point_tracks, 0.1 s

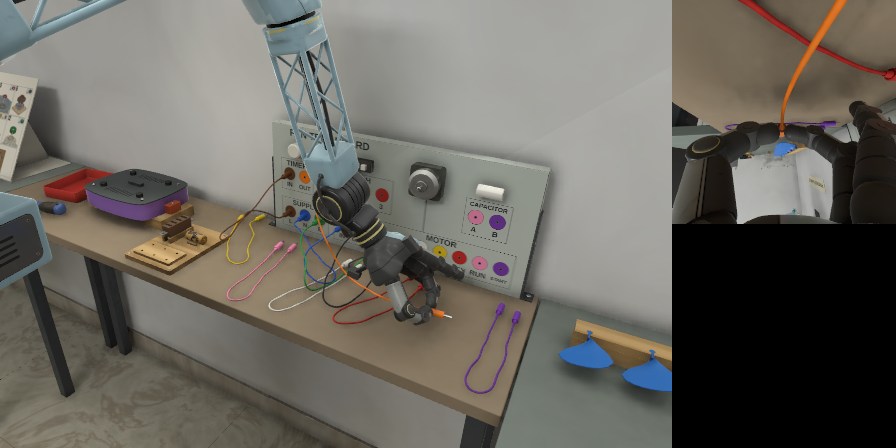R 182 163 915, 62 77 15, 44 -50 75, 5, tips 0 -18 158, 30 94 177, 0 10 161, -30 104 173. Camera 601, 2 -89 -45
0: (392.3, 261.0, 0.897)
1: (428.4, 312.7, 0.906)
2: (432.1, 304.5, 0.924)
3: (0.000, -0.018, 0.158)
4: (0.030, 0.094, 0.177)
5: (0.000, 0.010, 0.161)
6: (-0.030, 0.104, 0.173)

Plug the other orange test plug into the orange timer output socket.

0: (389.3, 253.6, 0.886)
1: (427.0, 303.7, 0.901)
2: (429.3, 296.9, 0.916)
3: (0.000, -0.008, 0.152)
5: (0.000, -0.006, 0.151)
6: (-0.030, 0.107, 0.171)
